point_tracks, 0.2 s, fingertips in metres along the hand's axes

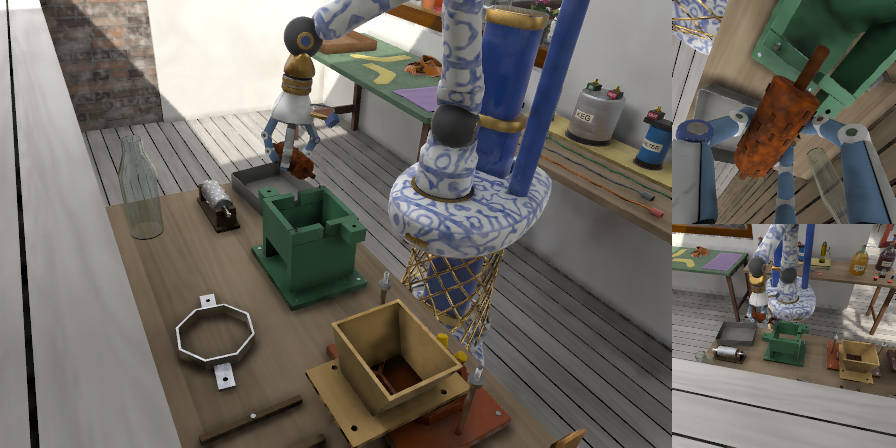R -106 -135 1047, -18 87 47, -82 14 -56, 44, tips 0 -42 146, 19 14 144, -19 14 144. Camera 663, 6 -83 -55
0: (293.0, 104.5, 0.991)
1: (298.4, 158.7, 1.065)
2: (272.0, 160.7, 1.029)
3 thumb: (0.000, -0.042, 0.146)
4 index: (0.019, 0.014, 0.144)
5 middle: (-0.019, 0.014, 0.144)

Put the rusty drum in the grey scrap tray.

0: (286.9, 96.6, 1.032)
1: (289.5, 149.4, 1.102)
2: (270.3, 150.8, 1.074)
3 thumb: (0.000, -0.016, 0.138)
4 index: (0.010, -0.003, 0.137)
5 middle: (-0.010, -0.004, 0.137)
